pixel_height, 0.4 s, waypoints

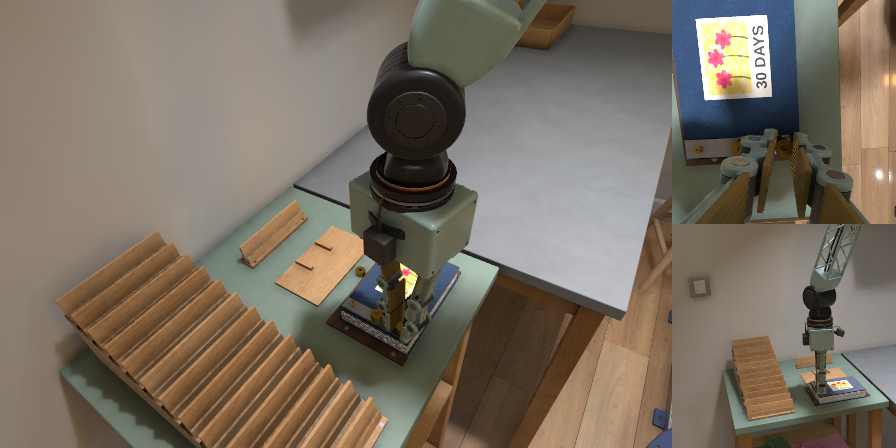R 61 508 362, 0 100 0, 68 0 -73, 16. Base. Camera 574, -5 66 75, 100 7 0

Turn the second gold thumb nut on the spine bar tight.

R402319066500576500484 B500500500
